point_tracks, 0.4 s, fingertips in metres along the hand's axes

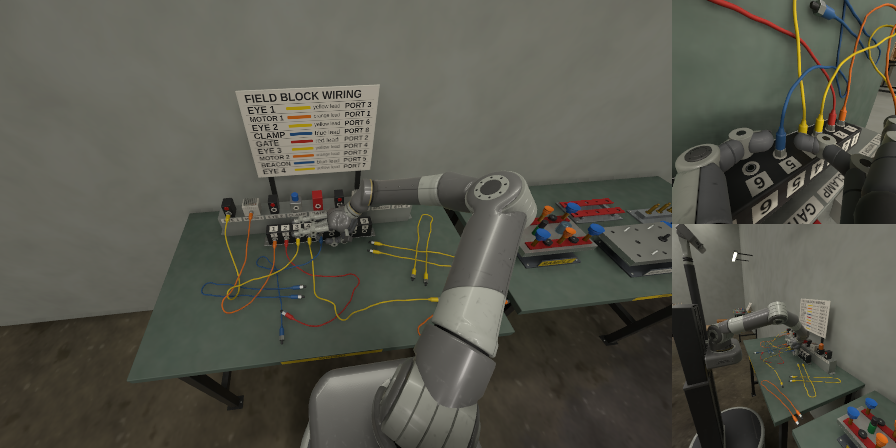R -55 62 989, -60 59 54, -79 -34 -50, 24, tips 0 -25 158, 30 125 157, 0 22 160, -30 125 157. Base. Head -8 47. Camera 815, 0 -68 -73
0: (339.9, 220.8, 0.924)
1: (325.3, 241.2, 1.000)
2: (315.8, 237.5, 0.978)
3 thumb: (0.000, -0.025, 0.158)
4 index: (0.030, 0.125, 0.157)
5 middle: (0.000, 0.022, 0.160)
6 ring: (-0.030, 0.125, 0.157)
base: (0.000, 0.000, 0.000)
head: (-0.138, 0.822)

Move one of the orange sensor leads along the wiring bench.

0: (340.0, 220.0, 0.862)
1: (327.8, 242.5, 0.943)
2: (316.9, 239.3, 0.923)
3 thumb: (0.000, -0.025, 0.157)
4 index: (0.030, 0.124, 0.158)
5 middle: (0.000, 0.023, 0.160)
